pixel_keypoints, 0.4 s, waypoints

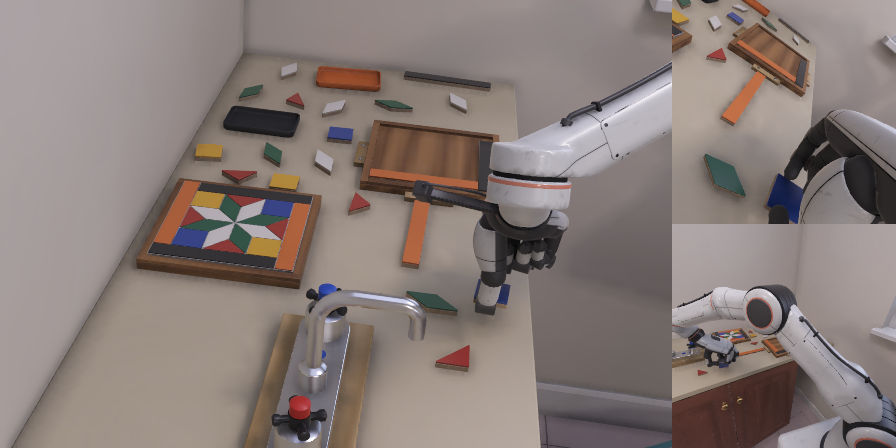R 203 92 1234, -7 84 54, 27 -50 82, 20, tips 24 38 155, 24 96 157, 9 61 92, -14 58 82, -31 58 75. Base. Camera 768, 7 -84 -54

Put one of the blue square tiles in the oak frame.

R657412562643530564645516554t501515495i502487495m500502497r499502497l500501498 B500500500
